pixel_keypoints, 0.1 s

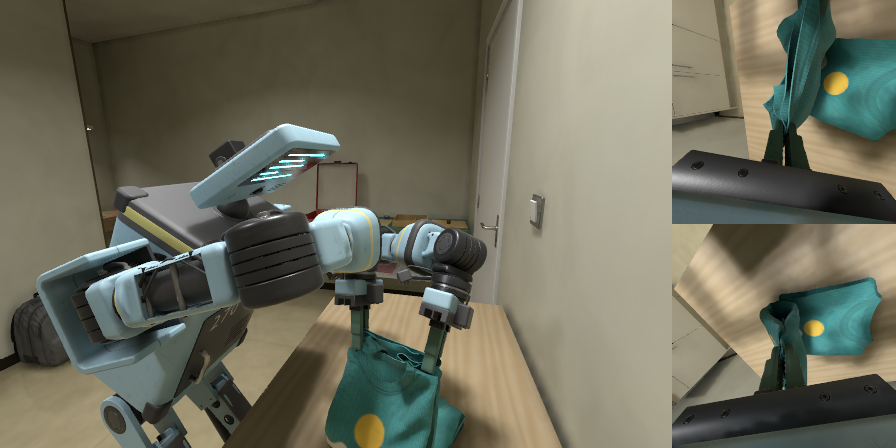R 47 231 618, -2 99 -15, 59 13 80, 6. L 161 241 539, -32 92 -21, 53 36 76, 5. Base. Camera 1346, -2 -98 -20

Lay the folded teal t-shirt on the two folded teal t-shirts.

R526587519523679524529676516 L612612522597711519593711527 B500500500
